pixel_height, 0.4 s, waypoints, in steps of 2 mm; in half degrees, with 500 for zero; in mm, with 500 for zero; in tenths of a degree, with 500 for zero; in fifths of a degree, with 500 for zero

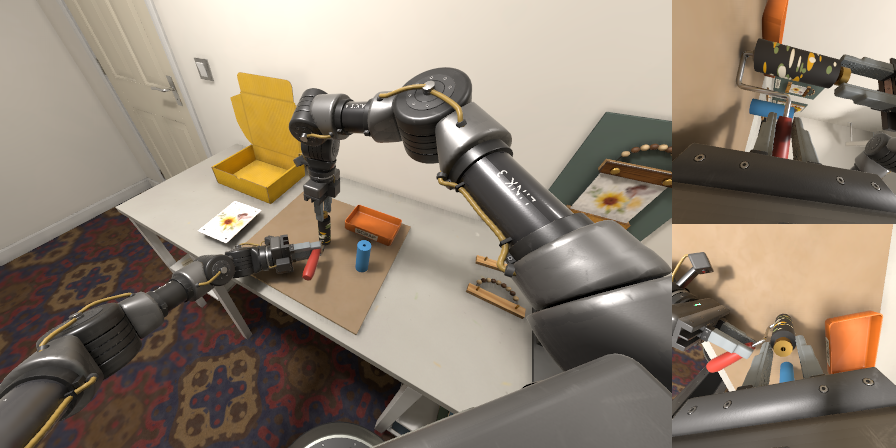R -35 464 528, 0 100 0, 48 0 88, 33. L -55 534 450, 98 0 22, 0 -100 0, 22. Base. Head -16 44. Camera 1413, 0 69 72, 100 0 0

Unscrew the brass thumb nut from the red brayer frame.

R323211475500608500500 L316248440500500500478 B500500500
